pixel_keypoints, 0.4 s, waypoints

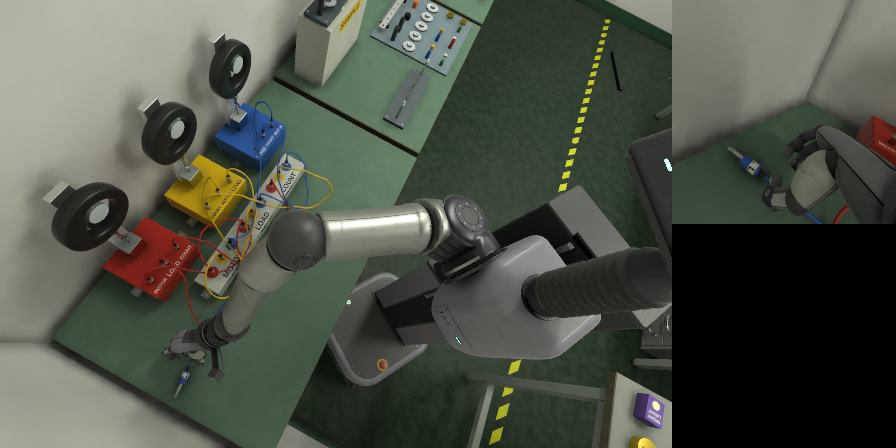R -348 320 747, -25 75 61, -97 -24 -9, 13, tips 14 21 90, 14 58 91, 5 37 62, -9 34 55. Base. Camera 891, 17 -35 -92

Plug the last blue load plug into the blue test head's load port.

R350684531358726527342718528t500500500i500500499m500500500r500500500 B500500500
